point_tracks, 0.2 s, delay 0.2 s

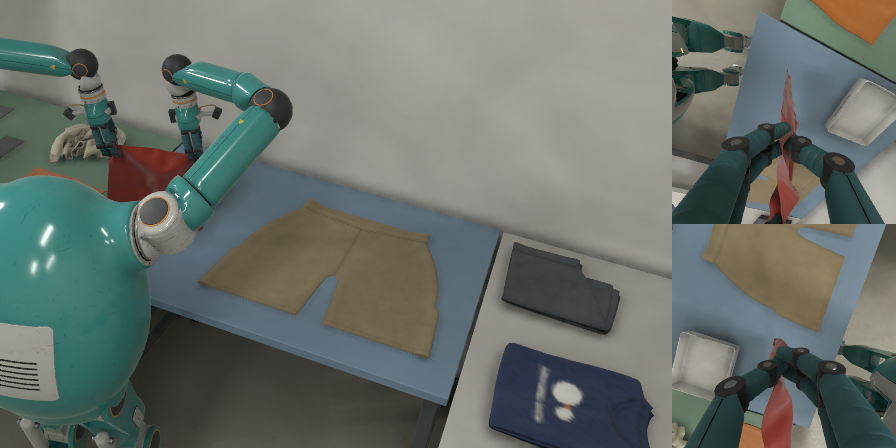R -347 -173 1806, 9 79 60, 1 61 -80, 0, tips 0 -4 146, 12 0 146, -12 3 148. L -559 -183 1797, 12 79 60, -1 -60 80, 0, tips 0 5 146, 12 -1 147, -12 -3 148. Base. Camera 2093, 9 -80 -60
0: (187.3, 112.3, 1.734)
1: (198.1, 152.3, 1.814)
2: (197.0, 156.5, 1.798)
3: (0.000, -0.004, 0.146)
4: (0.012, 0.000, 0.146)
5: (-0.012, 0.003, 0.148)
10: (96.9, 107.4, 1.725)
11: (113.1, 147.9, 1.805)
12: (111.1, 152.0, 1.789)
13: (0.000, 0.005, 0.146)
14: (0.012, -0.001, 0.147)
15: (-0.012, -0.003, 0.148)
base: (0.000, 0.000, 0.000)

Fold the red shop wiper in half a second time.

0: (187.6, 112.5, 1.733)
1: (198.4, 152.5, 1.813)
2: (197.2, 156.7, 1.797)
3: (0.000, 0.011, 0.138)
4: (0.012, -0.009, 0.142)
5: (-0.012, -0.010, 0.141)
10: (97.1, 107.5, 1.724)
11: (113.2, 147.9, 1.804)
12: (111.3, 152.1, 1.788)
13: (0.000, -0.009, 0.138)
14: (0.012, 0.010, 0.141)
15: (-0.012, 0.010, 0.141)
base: (-0.041, -0.057, 0.171)
